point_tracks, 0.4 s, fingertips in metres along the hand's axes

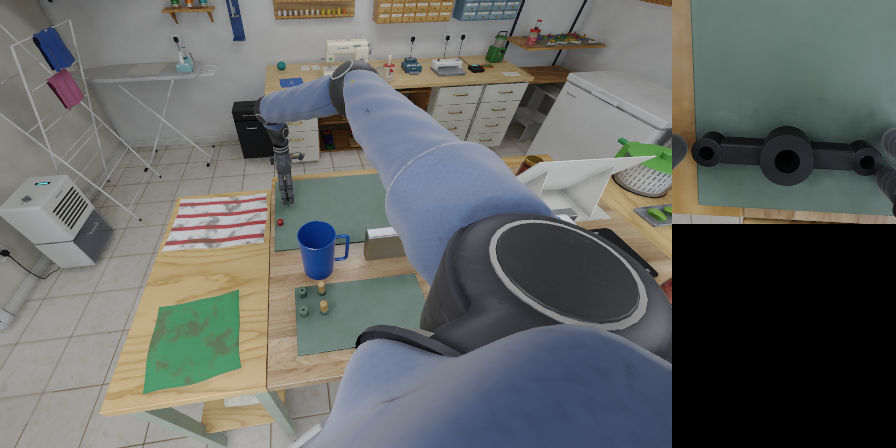R -210 -161 1228, 1 69 73, 14 72 -68, 141, tips 0 -83 176, 15 81 178, -15 82 178. Base. Head -47 46. Camera 808, 0 -69 -72
0: (282.6, 162.4, 1.141)
1: (286.1, 174.5, 1.283)
2: (286.9, 198.0, 1.173)
3 thumb: (0.000, -0.083, 0.176)
4 index: (0.015, 0.081, 0.178)
5 middle: (-0.015, 0.082, 0.178)
base: (0.000, 0.000, 0.000)
head: (-0.820, 0.803)

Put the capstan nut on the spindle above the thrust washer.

0: (282.6, 162.6, 1.141)
1: (286.2, 176.6, 1.273)
2: (286.8, 195.7, 1.185)
3 thumb: (0.000, -0.075, 0.177)
4 index: (0.015, 0.069, 0.178)
5 middle: (-0.015, 0.069, 0.178)
head: (-0.819, 0.803)
